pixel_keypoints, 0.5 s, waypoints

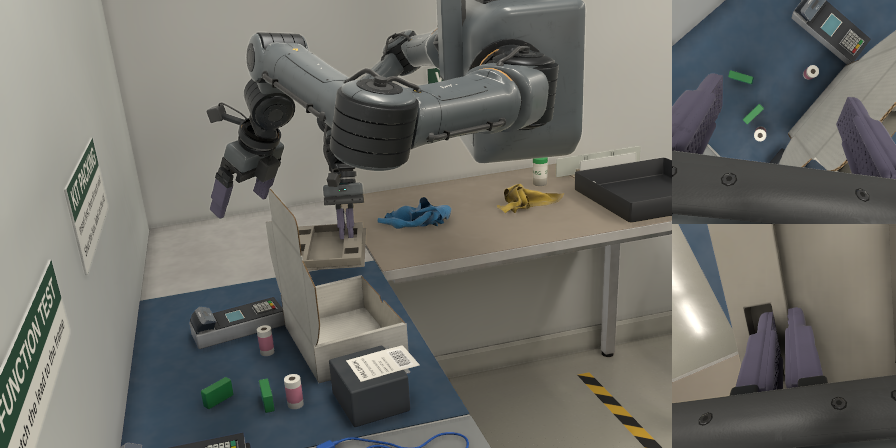R 26 24 1761, 7 100 3, -99 7 8, 10. L -168 -44 1267, -30 72 63, 63 -34 70, 94. Base. Camera 797, -10 -93 -37

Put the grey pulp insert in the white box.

R509484386524563389514566384 L420381500 B500500500
